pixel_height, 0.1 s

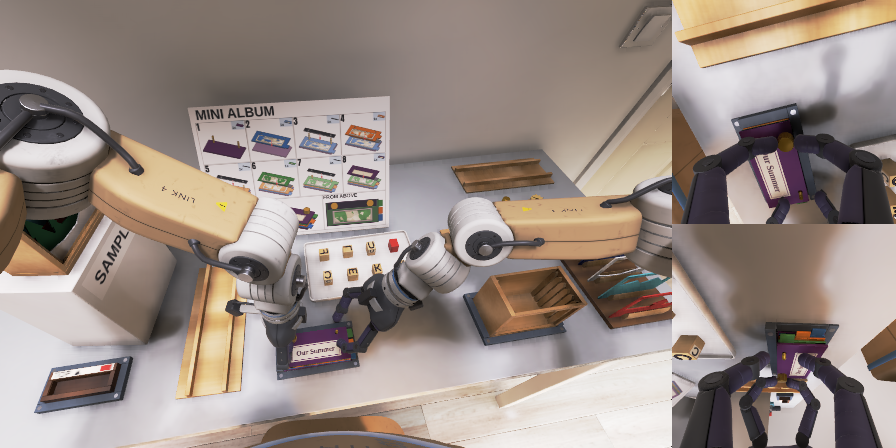R 9 566 213, -57 81 -10, 15 -1 -99, 32, tips 0 -24 146, 0 24 147. L -84 580 198, 0 100 0, 6 0 100, 15, tips 0 18 128, 0 -14 128. Base. Camera 603, 0 77 63, 100 0 0

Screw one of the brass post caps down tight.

R340329031501500499504t500500500i500504502 L290339022500491500509t500502501i500492504 B500500500
